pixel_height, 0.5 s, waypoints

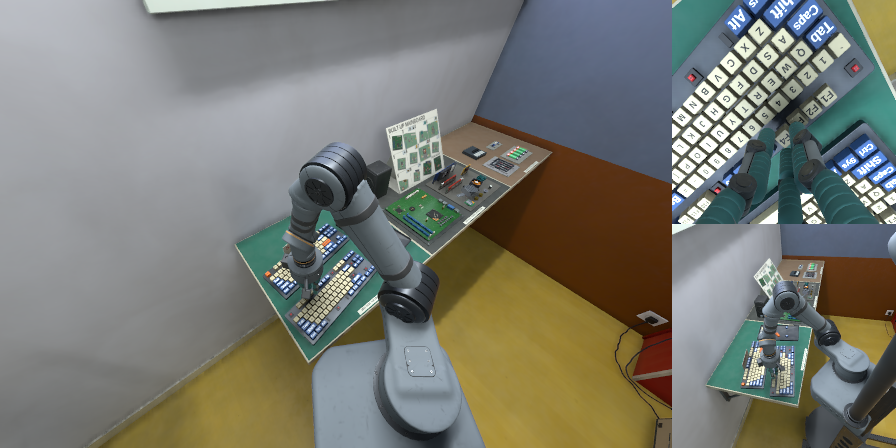R -88 740 359, 0 100 1, -68 0 -74, 18. Base. Camera 790, 0 74 67, 100 0 0

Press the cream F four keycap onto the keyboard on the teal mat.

R310290042500500500496 B500500500
